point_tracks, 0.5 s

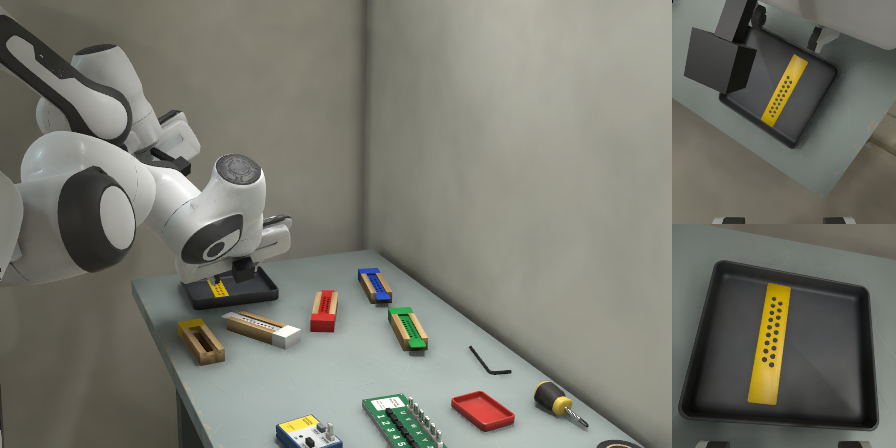R -182 85 1490, -13 60 79, 89 -28 35, 56. L -306 -51 1502, 30 83 47, -63 55 -55, 40. Camera 596, 1 -95 -30
0: (234.3, 230.8, 1.395)
1: (211.8, 277.3, 1.476)
2: (252.1, 264.4, 1.503)
10: (135.8, 135.2, 1.445)
11: (150.9, 203.2, 1.485)
12: (176.2, 185.4, 1.519)

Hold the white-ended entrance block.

0: (292.6, 247.1, 1.316)
1: (253.4, 301.5, 1.373)
2: (288.5, 285.7, 1.421)
10: (156.7, 169.3, 1.432)
11: (171.4, 239.5, 1.454)
12: (196.3, 222.9, 1.493)
